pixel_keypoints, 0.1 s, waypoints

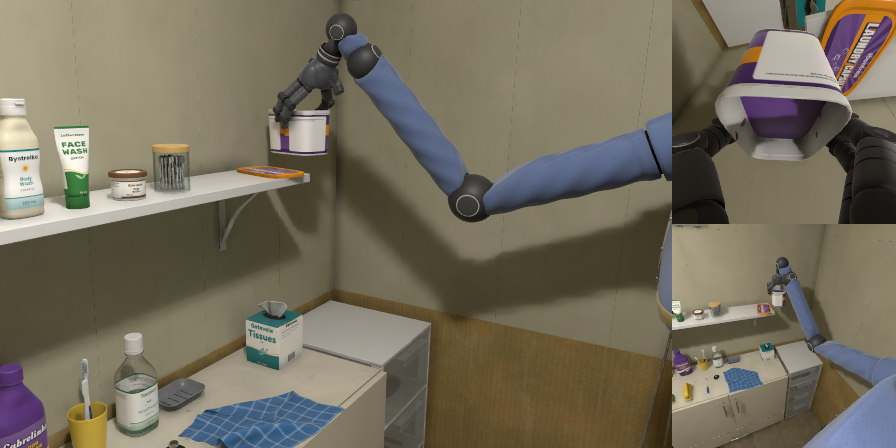R -98 -282 1542, -42 71 57, -71 13 -69, 96, tips 0 -63 177, 15 56 178, -15 56 178. Camera 717, 2 -98 -22

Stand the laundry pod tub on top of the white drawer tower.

R495293531488346525462348530t500518500i500484499m500483499
